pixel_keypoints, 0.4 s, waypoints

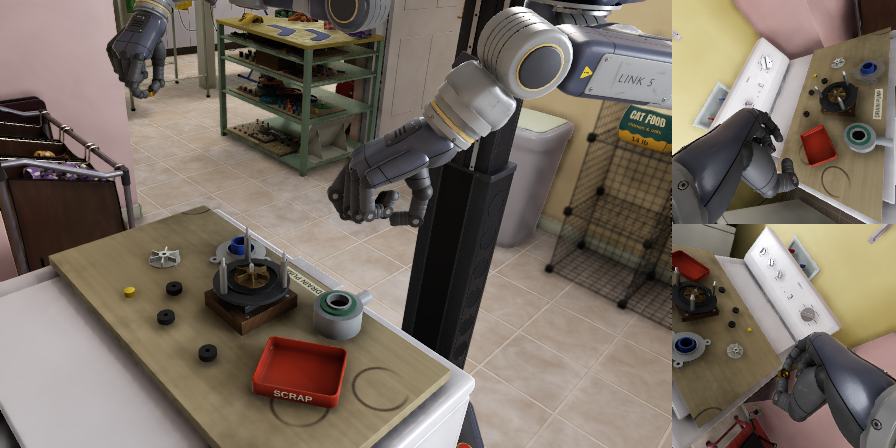R -330 -222 934, -7 87 49, -29 46 -84, 4, tips 17 33 106, 18 59 108, 6 45 63, -10 43 56, -22 42 51. L 46 4 607, -7 87 49, 100 8 1, 15, tips 18 -26 106, 17 -68 107, 6 -43 75, -10 -40 66, -21 -39 59. Base. Camera 567, 7 -87 -49

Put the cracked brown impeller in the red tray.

R305204500315309498309312503t500503498i501494497m500500500r500500500l501500500 L504267532512422531479420527t500500500i500500500m500500500r500500500l500500500 B500500500
